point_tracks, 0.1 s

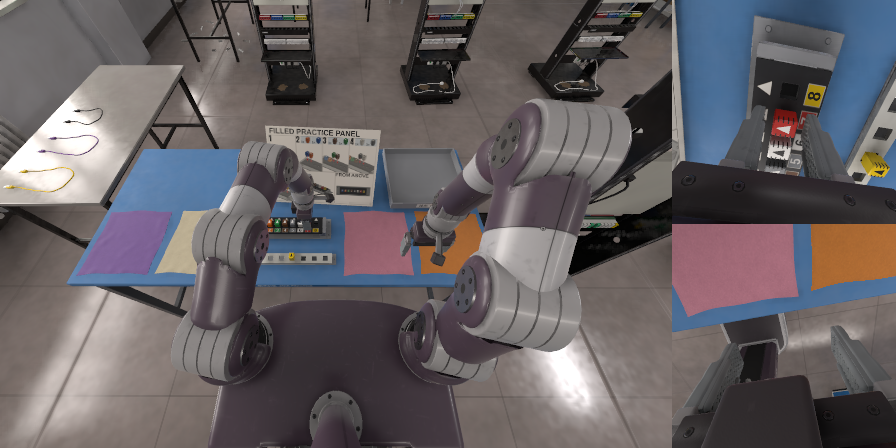R 246 76 717, 0 53 85, 100 0 0, 94. L -107 -7 942, -1 52 86, -1 86 -52, 39. Base. Camera 854, 0 -52 -86
0: (434.4, 228.2, 0.615)
1: (400.5, 249.4, 0.717)
2: (440.0, 249.4, 0.717)
10: (303.5, 202.5, 0.840)
11: (306.2, 227.8, 0.927)
12: (307.2, 214.5, 0.958)
base: (0.000, 0.000, 0.000)

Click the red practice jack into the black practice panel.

0: (434.3, 228.3, 0.615)
1: (400.5, 249.5, 0.717)
2: (440.0, 249.4, 0.717)
10: (303.4, 202.4, 0.839)
11: (306.1, 227.8, 0.926)
12: (307.1, 214.4, 0.957)
